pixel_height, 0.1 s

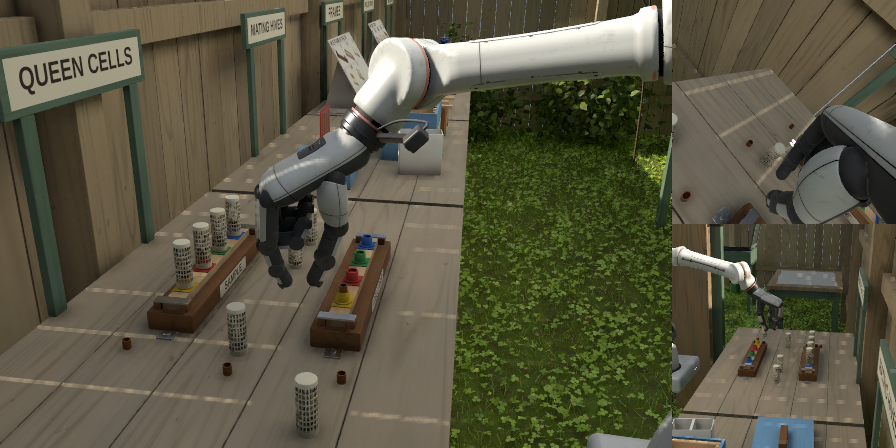R -49 362 766, -3 100 0, -99 -3 -14, 6, tips 21 47 177, 22 86 178, 9 62 105, -14 56 91, -30 55 82. Camera 471, 0 36 93, 100 0 0

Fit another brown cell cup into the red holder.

R266289100499473501499t500500500i500500500m500500500r500500501l500500502
